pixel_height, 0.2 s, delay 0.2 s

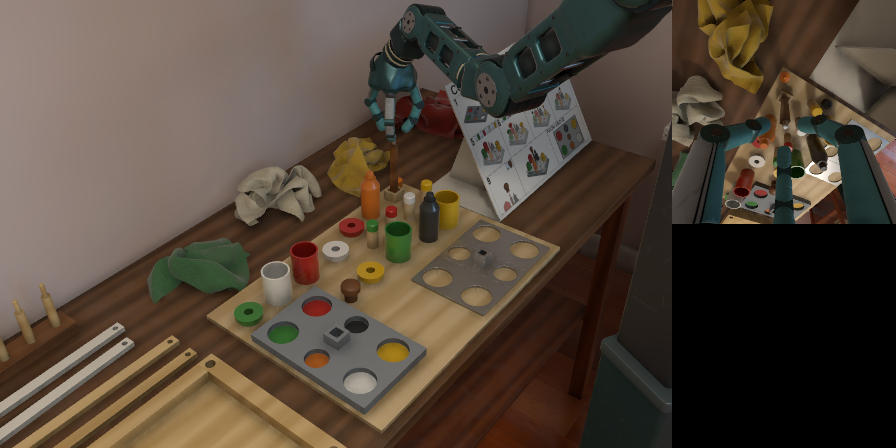R 82 706 1300, 0 100 -1, 76 -1 -65, 37, tips 0 -27 152, 23 13 152, -23 13 152. Base. Camera 887, -3 59 81, 100 5 0

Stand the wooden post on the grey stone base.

R392152121501500500475t500514500i488493500m512493500 B500500500
